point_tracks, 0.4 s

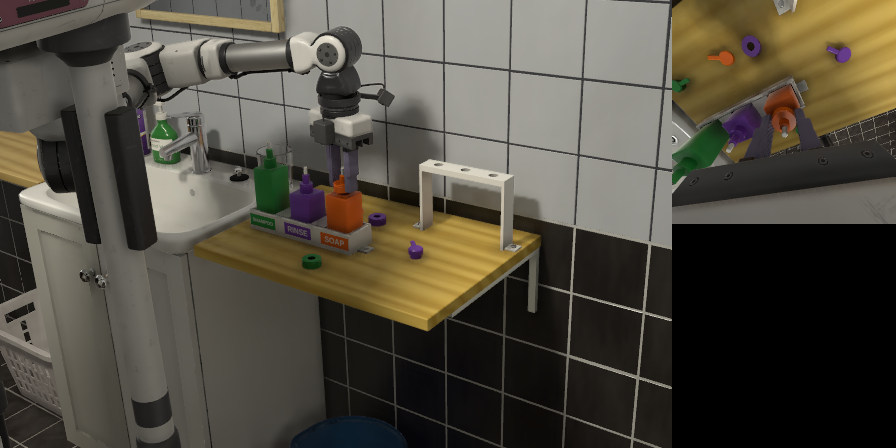R 12 -71 1533, 5 92 39, 62 28 -73, 31. Base. Camera 1363, -5 -92 -39
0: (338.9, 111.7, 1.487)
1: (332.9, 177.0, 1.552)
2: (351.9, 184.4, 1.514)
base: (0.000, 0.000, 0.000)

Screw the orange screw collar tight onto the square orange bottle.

0: (338.7, 111.7, 1.487)
1: (330.0, 176.0, 1.557)
2: (354.7, 185.5, 1.509)
